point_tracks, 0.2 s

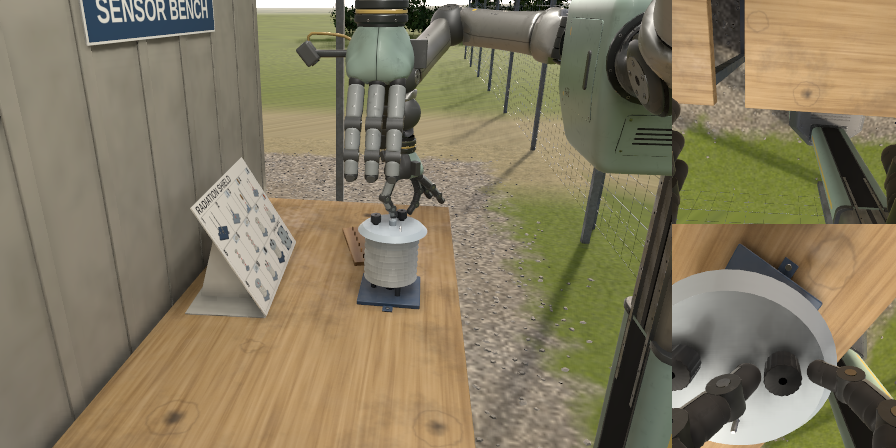R 160 -34 1287, 3 92 38, 86 -22 45, 30, tips 0 -25 145, 23 102 129, 0 23 146, -23 102 129. L 51 -89 658, 0 93 38, 16 -38 91, 126, tips 0 76 145, 23 -74 147, 0 -74 147, -23 -74 147. Base. Camera 660, 0 -93 -38
0: (401.9, 160.9, 1.242)
1: (392.8, 211.2, 1.276)
2: (409.4, 207.0, 1.298)
3: (0.000, -0.025, 0.145)
4: (0.023, 0.102, 0.129)
5: (0.000, 0.023, 0.146)
6: (-0.023, 0.102, 0.129)
10: (379.3, 48.5, 0.612)
11: (381.4, 137.1, 0.724)
12: (370.7, 167.2, 0.591)
13: (0.000, 0.076, 0.145)
14: (0.023, -0.074, 0.147)
15: (0.000, -0.074, 0.147)
16: (-0.023, -0.074, 0.147)
base: (0.000, 0.000, 0.000)

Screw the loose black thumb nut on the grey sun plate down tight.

0: (402.0, 161.1, 1.239)
1: (396.6, 212.5, 1.267)
2: (405.3, 205.8, 1.306)
10: (379.4, 48.2, 0.612)
11: (381.4, 136.9, 0.724)
12: (370.7, 166.9, 0.591)
